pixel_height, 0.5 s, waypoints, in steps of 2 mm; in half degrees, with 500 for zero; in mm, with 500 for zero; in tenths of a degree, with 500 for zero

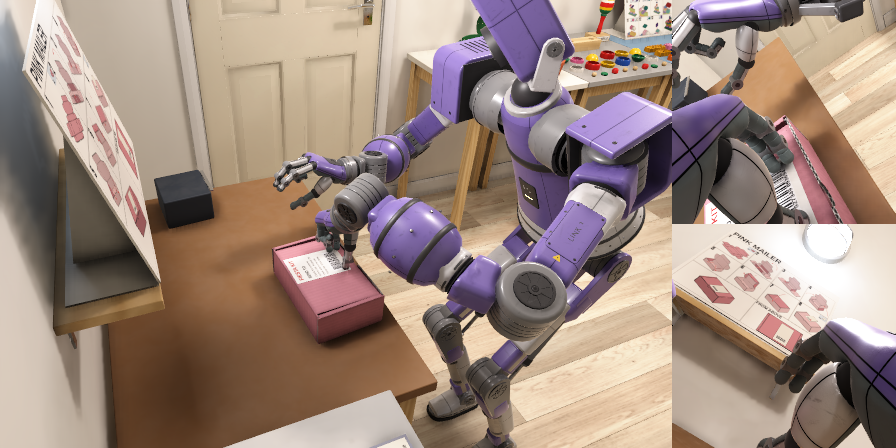R -88 602 928, -77 46 -44, -40 -89 -23, 52, tips 15 13 124, 24 80 126, 6 81 125, -10 40 66. L 21 659 801, 0 100 0, 42 0 -91, 44, tips 15 -17 124, 23 -76 125, 6 -75 125, -10 -41 66. Base. Camera 1538, 1 59 81, 100 -2 0

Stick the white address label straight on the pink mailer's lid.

R287194467t500500501i500500500m500500500r500500499 L340248449501499501501t501499500i501500500m500497502r500501500
